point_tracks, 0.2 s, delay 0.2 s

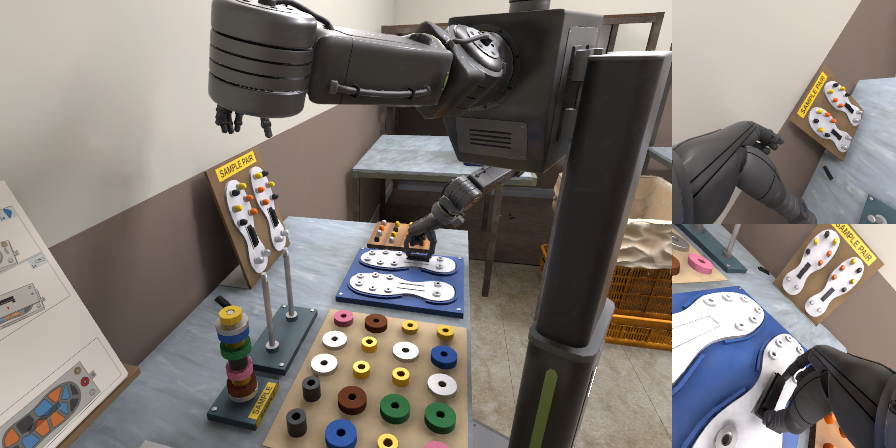R 227 80 1105, 2 92 40, -96 -9 26, 28, tips 13 13 105, 13 69 105, 5 38 53, -8 34 48, -18 34 44. L -160 -177 764, 3 92 40, 76 24 -61, 81, tips 13 10 103, 18 -89 104, 3 -90 105, -11 -90 102, -24 -88 86. Base. Camera 572, -3 -92 -40
0: (421.1, 211.5, 1.057)
1: (427.2, 253.4, 1.099)
2: (409.4, 251.5, 1.111)
3: (0.013, 0.013, 0.105)
4: (0.013, 0.069, 0.105)
5: (0.005, 0.038, 0.053)
6: (-0.008, 0.034, 0.048)
7: (-0.018, 0.034, 0.044)
10: (241.9, 60.1, 0.716)
11: (267.5, 131.5, 0.733)
12: (233.6, 126.3, 0.794)
13: (0.013, 0.010, 0.103)
14: (0.018, -0.089, 0.104)
15: (0.003, -0.090, 0.105)
16: (-0.011, -0.090, 0.102)
17: (-0.024, -0.088, 0.086)
base: (0.000, 0.000, 0.000)

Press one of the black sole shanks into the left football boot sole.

0: (419.7, 211.9, 1.059)
1: (423.1, 253.3, 1.103)
2: (410.9, 252.1, 1.111)
3: (0.014, 0.027, 0.103)
4: (0.014, 0.054, 0.103)
5: (0.005, 0.037, 0.053)
6: (-0.008, 0.035, 0.047)
7: (-0.018, 0.035, 0.043)
10: (242.0, 60.1, 0.716)
11: (267.5, 131.5, 0.733)
12: (233.6, 126.3, 0.794)
